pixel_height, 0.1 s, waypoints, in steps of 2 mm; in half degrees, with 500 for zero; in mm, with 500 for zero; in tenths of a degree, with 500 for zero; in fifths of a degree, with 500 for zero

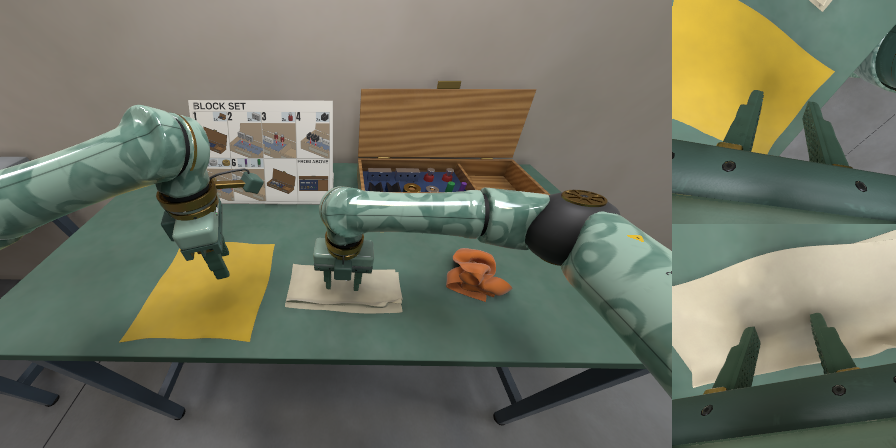R 14 462 303, -1 100 0, 100 1 -6, 50. L -199 335 265, -1 100 -1, 32 0 -95, 40. Base. Head 0 43. Camera 1343, 0 68 73, 100 0 0

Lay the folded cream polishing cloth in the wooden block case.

R341284438500500500500 L220260504 B500500501 E504500
